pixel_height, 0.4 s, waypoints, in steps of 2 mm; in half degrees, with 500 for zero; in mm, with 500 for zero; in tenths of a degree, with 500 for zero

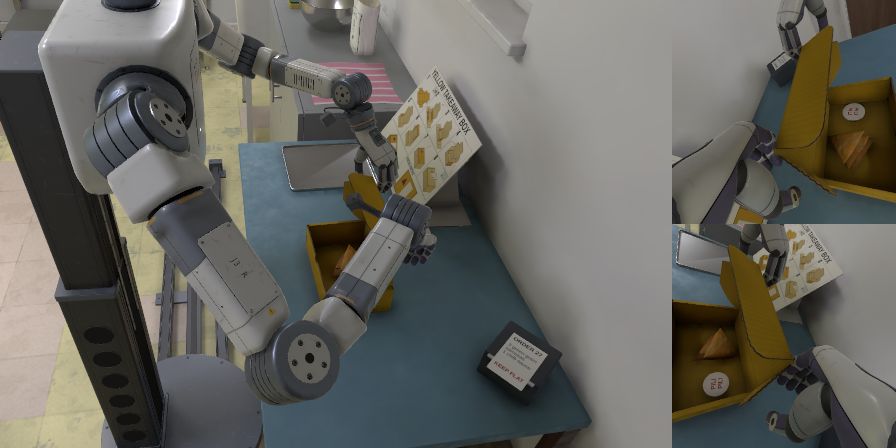R 185 776 761, -7 100 -1, 50 5 87, 35, tips 15 21 125, 20 71 126, 4 72 125, -12 73 122, -28 74 109. L 140 780 1016, -6 100 -1, -76 -4 64, 35, tips 15 -22 124, 21 -72 125, 4 -72 125, -12 -72 122, -28 -74 109. Base. Camera 1761, 5 67 74, 100 -8 0

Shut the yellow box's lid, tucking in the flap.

R390250492501500498501t500500500i501501500m499500500l500500500 L370193491500500499501t500500500i500500500m500500500l500500500 B500500500
